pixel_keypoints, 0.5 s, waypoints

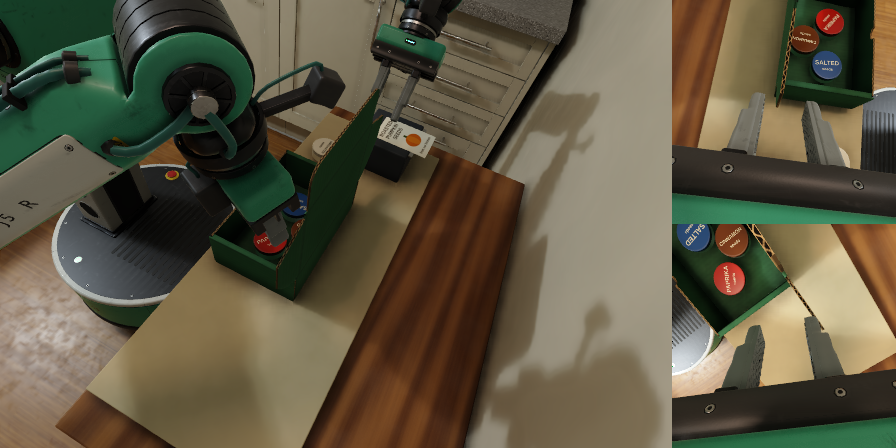R -77 -4 412, 8 48 87, 62 67 -42, 36. L 81 -194 632, -39 90 19, -89 -42 17, 34. Base. Camera 578, 13 -59 -80

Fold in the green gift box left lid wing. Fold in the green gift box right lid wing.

R431440439425512446467543482 L577223500 B500500500
